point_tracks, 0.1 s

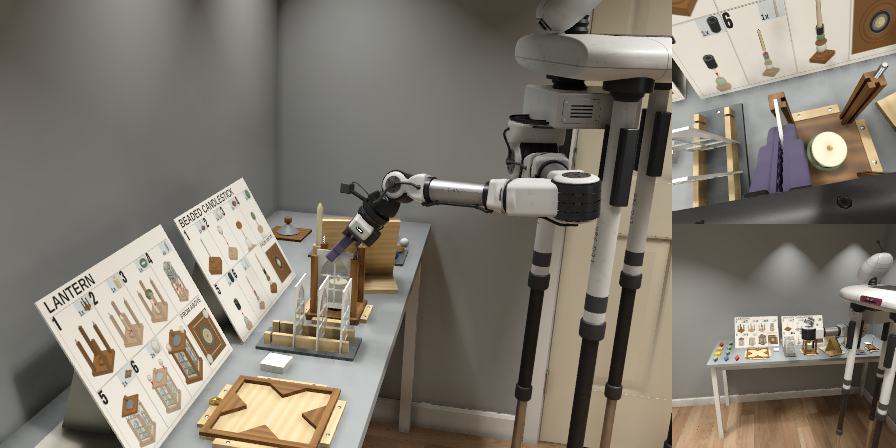R -7 70 1580, -66 67 34, 22 -27 94, 2. Base. Camera 672, 3 -96 -28
0: (367.4, 218.0, 1.539)
1: (330.6, 255.3, 1.570)
2: (332.8, 252.3, 1.590)
base: (0.000, 0.000, 0.000)

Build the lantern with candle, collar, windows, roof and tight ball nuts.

0: (367.4, 223.9, 1.543)
1: (330.9, 260.9, 1.575)
2: (332.9, 258.1, 1.594)
